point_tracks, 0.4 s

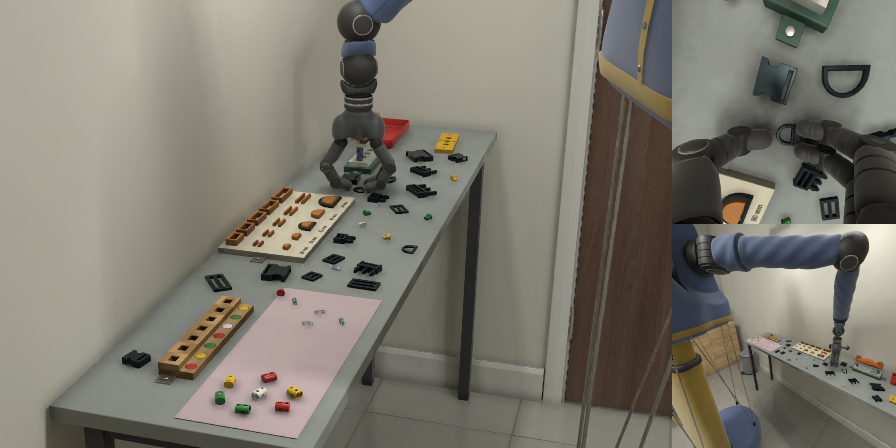R 47 -75 2258, 0 94 35, 100 -1 2, 25, tips 0 -24 158, 15 23 160, -15 23 160. Base. Camera 722, 1 -94 -35
0: (357.3, 134.0, 2.216)
1: (346.4, 188.0, 2.258)
2: (367.4, 187.9, 2.258)
3: (0.000, -0.024, 0.158)
4: (0.015, 0.023, 0.160)
5: (-0.015, 0.023, 0.160)
base: (0.000, 0.000, 0.000)

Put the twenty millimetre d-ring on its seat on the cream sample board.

0: (357.5, 134.4, 2.216)
1: (348.6, 188.4, 2.258)
2: (365.5, 188.3, 2.259)
3: (0.000, -0.019, 0.158)
4: (0.015, 0.018, 0.160)
5: (-0.015, 0.018, 0.160)
